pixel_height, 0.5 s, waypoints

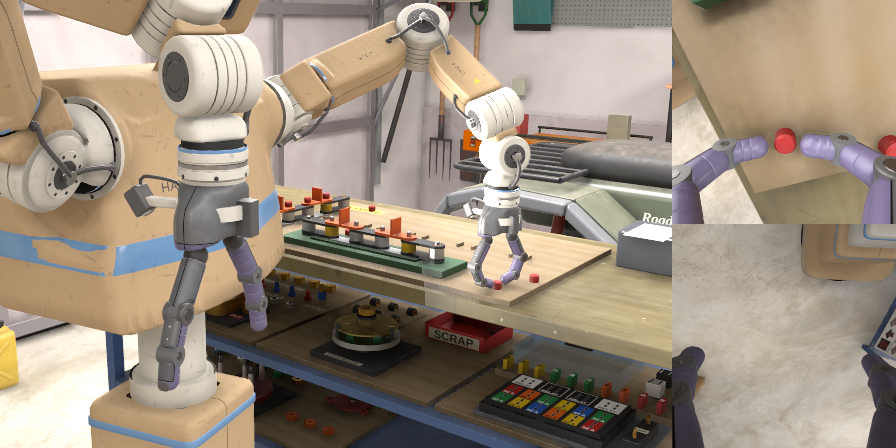R -103 281 703, 0 100 0, 41 0 91, 126, tips 0 -74 146, 0 74 147. L 285 453 1400, 0 100 0, 81 0 58, 23, tips 0 20 130, 0 -19 131. Base. Camera 469, 0 24 97, 100 -1 0

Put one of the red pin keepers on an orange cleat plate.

R217341188500500500500 L495288012500500500487t500494500i500509500 B500500500
